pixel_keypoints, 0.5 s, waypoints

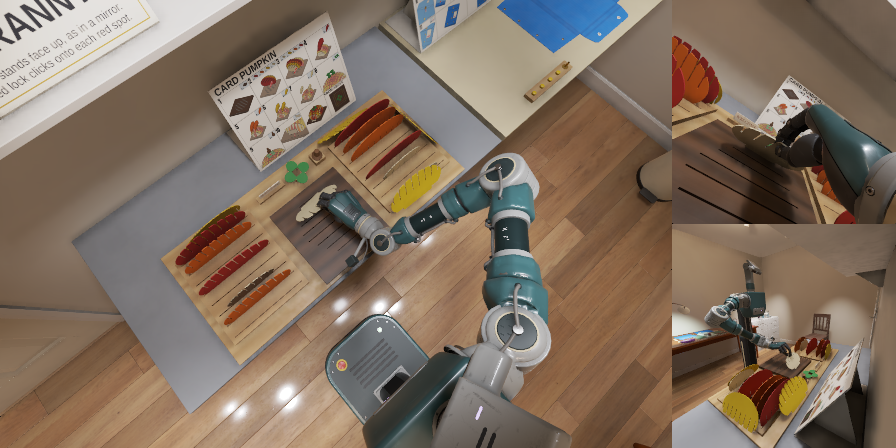R -35 -56 1038, -52 -20 83, -53 -68 -50, 0, tips 15 42 124, 24 54 125, 7 54 125, -10 43 56, -22 41 51. Base. Camera 1082, 1 -28 -96

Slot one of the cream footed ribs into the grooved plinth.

R496477490483471499479462501t502515494i498493497m499493497r500500500l500500500 B500499500
